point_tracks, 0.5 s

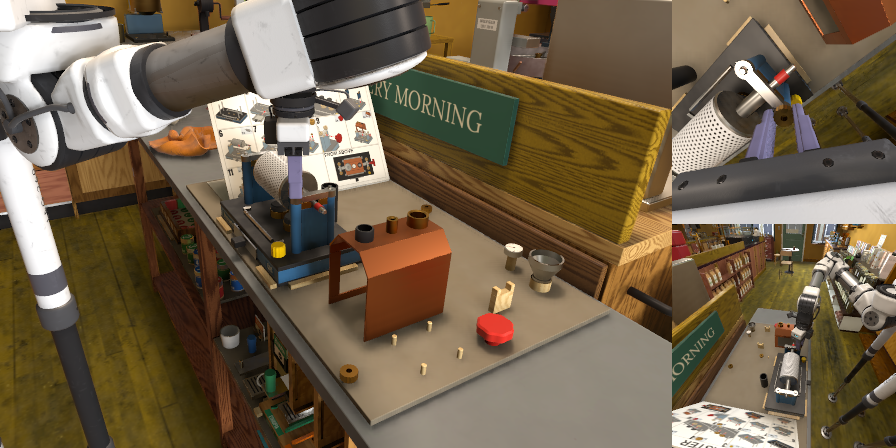R -65 -60 816, -1 89 46, 5 46 -89, 22. Base. Camera 494, 2 -89 -46
0: (292.7, 112.8, 0.761)
1: (295.0, 181.0, 0.835)
2: (294.4, 191.2, 0.797)
base: (0.000, 0.000, 0.000)

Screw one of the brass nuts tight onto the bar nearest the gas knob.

0: (292.9, 112.7, 0.761)
1: (296.6, 181.4, 0.833)
2: (293.0, 190.5, 0.799)
